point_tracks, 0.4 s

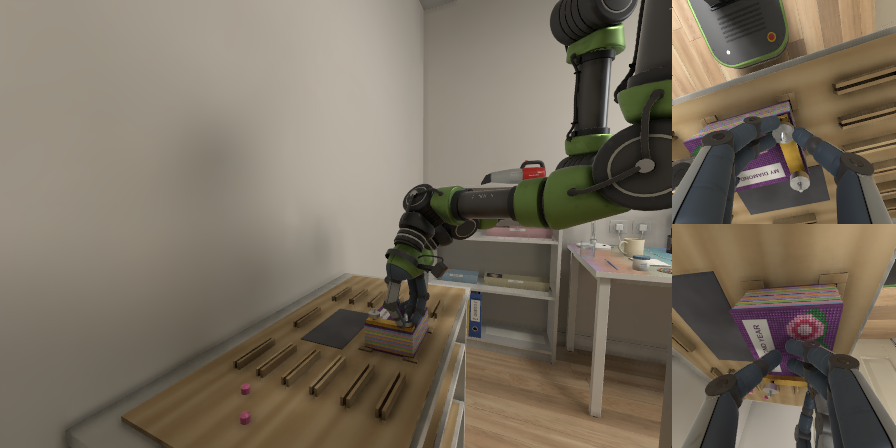R 154 183 728, -32 94 -15, 85 22 -48, 4, tips 0 -11 145, 12 10 147, -12 10 146. L 144 193 633, 4 99 11, -77 11 -62, 15, tips 0 18 144, 12 -13 145, -12 -15 146. Base. Camera 357, -3 -99 -11
0: (414.7, 252.4, 0.746)
1: (395.5, 299.0, 0.734)
2: (405.1, 302.4, 0.722)
3: (0.000, -0.011, 0.145)
4: (0.012, 0.010, 0.147)
5: (-0.012, 0.010, 0.146)
10: (404.4, 259.8, 0.619)
11: (400.0, 319.7, 0.622)
12: (410.6, 314.7, 0.643)
13: (0.000, 0.018, 0.144)
14: (0.012, -0.013, 0.145)
15: (-0.012, -0.015, 0.146)
base: (0.000, 0.000, 0.000)

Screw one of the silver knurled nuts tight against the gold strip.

0: (415.2, 255.5, 0.747)
1: (394.6, 301.5, 0.738)
2: (407.8, 306.2, 0.722)
3: (0.000, -0.011, 0.146)
4: (0.012, 0.027, 0.152)
5: (-0.012, 0.010, 0.147)
10: (404.4, 259.7, 0.619)
11: (397.4, 318.7, 0.626)
12: (412.5, 315.4, 0.639)
13: (0.000, 0.019, 0.144)
14: (0.012, -0.015, 0.145)
15: (-0.012, -0.017, 0.146)
